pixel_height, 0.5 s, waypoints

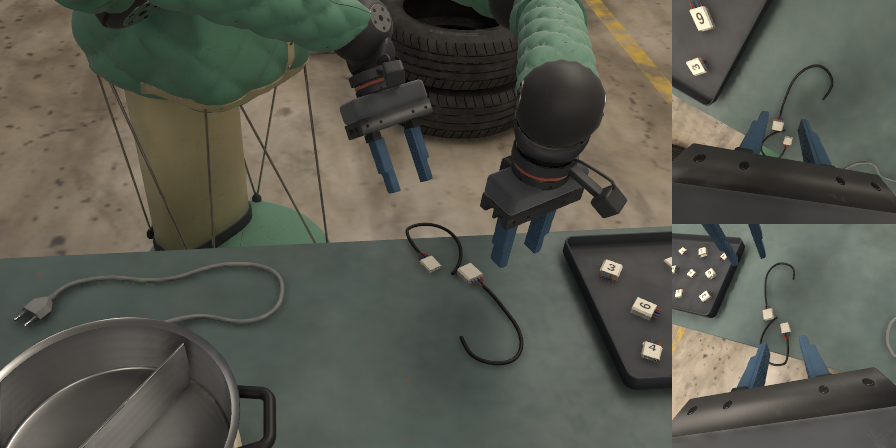R 97 590 796, 32 78 -54, -86 0 -51, 42. L 219 593 658, -3 100 6, -87 0 -50, 42. Camera 700, 0 64 76, 100 0 0

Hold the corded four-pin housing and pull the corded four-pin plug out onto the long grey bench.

R407177110 L516246107500500500500
